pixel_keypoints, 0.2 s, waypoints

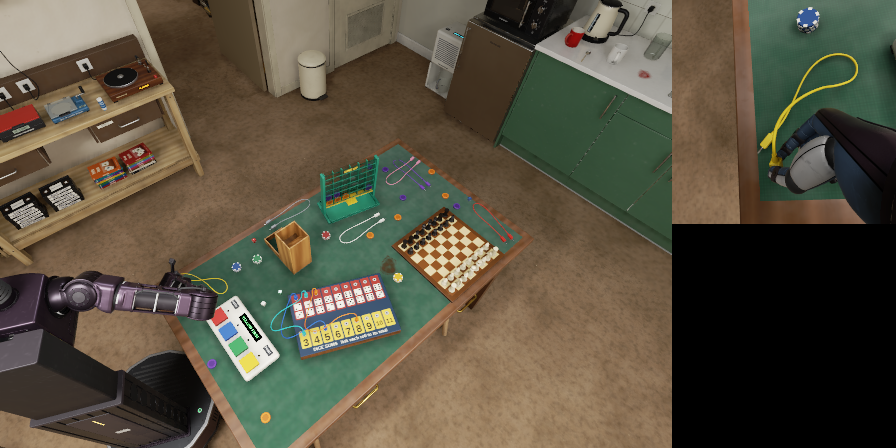R -654 230 1553, -73 4 69, 67 26 70, 2, tips 12 28 104, 13 48 105, 6 38 53, -9 35 47, -18 35 43. Base. Camera 1472, 0 -59 -81

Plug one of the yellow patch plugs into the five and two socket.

R355586498339581497341580492t501512495i502487495m500500500r501499501l501499501 B500500500
